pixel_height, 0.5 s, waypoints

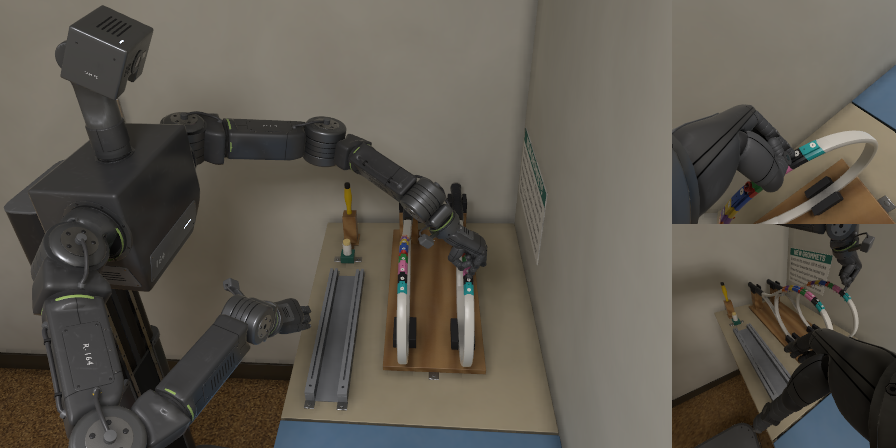R -179 809 875, -33 80 50, 87 6 49, 81, tips 13 -10 103, 18 89 104, 3 90 105, -11 90 102, -24 88 86. L 220 818 992, 1 100 0, -99 1 14, 0, tips 17 -37 68, 15 -39 104, 5 -37 62, -9 -34 56, -18 -33 50. Base. Camera 1097, -4 56 83, 100 8 0

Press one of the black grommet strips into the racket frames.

R278319288500500500500t500500500r500500500 L469278281500500501500t500500500i500498501m500500501r500500500l500500500 B500500500
